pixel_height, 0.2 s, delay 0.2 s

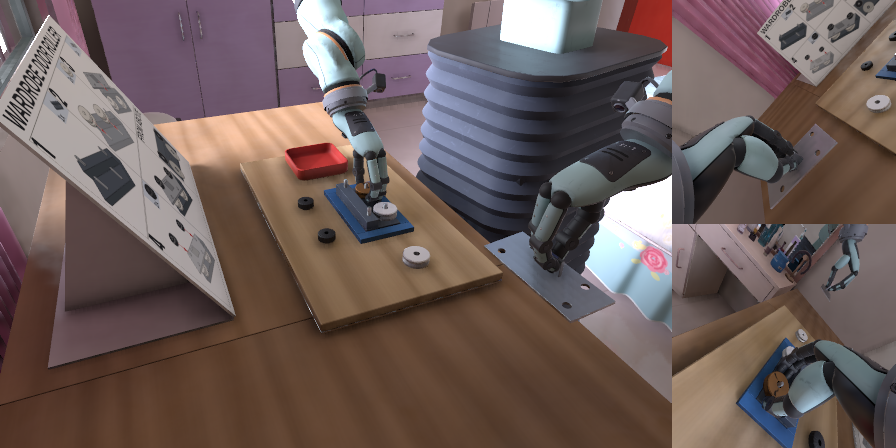R 46 352 629, 1 100 0, 38 0 -93, 35, tips 13 16 104, 20 65 106, 6 63 105. L 196 263 342, -10 99 -4, 93 10 35, 0, tips 13 -35 103, 20 -44 105, 5 -44 105. Base. Camera 392, 0 55 83, 100 0 0

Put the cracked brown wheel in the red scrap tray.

R366187038500500500493t500500500i500492500m500496500 L552254129500500500500t507460469i492526484m498523482 B500500500
